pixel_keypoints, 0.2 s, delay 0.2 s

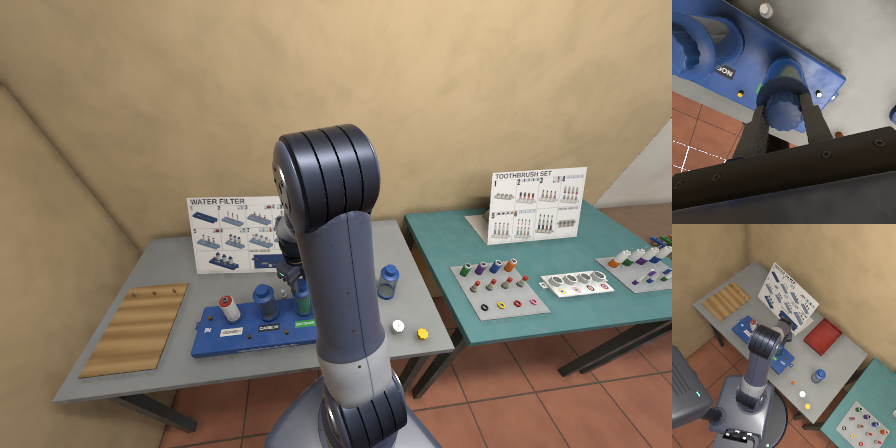R -105 179 726, -1 75 66, 60 -52 60, 36. Base. Camera 790, 0 -74 -67

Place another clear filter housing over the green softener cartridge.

R460548502460588524467588478 B500500500
